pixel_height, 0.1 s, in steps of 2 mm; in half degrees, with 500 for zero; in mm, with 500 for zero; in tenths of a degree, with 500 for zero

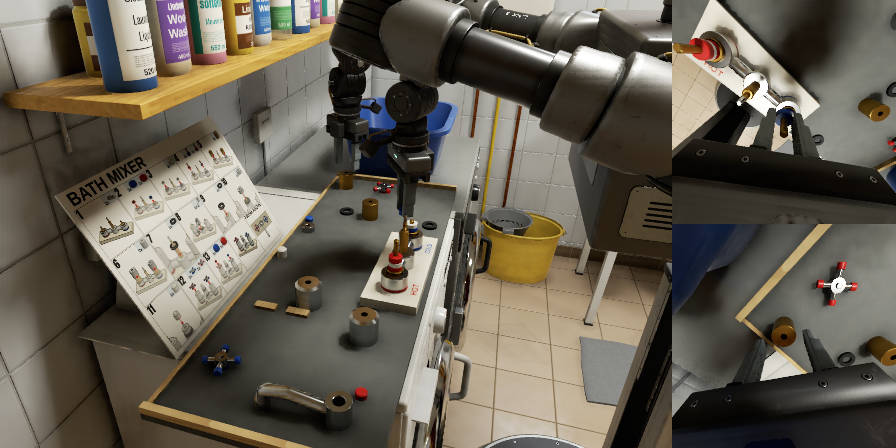R 25 474 1240, 0 100 0, 67 0 -75, 52. L 130 429 877, 0 100 0, -20 0 98, 23. Base. Camera 1407, 0 47 88, 100 1 0

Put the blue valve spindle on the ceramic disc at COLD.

R346161467500500500500 L411208484500500500492 B500500500
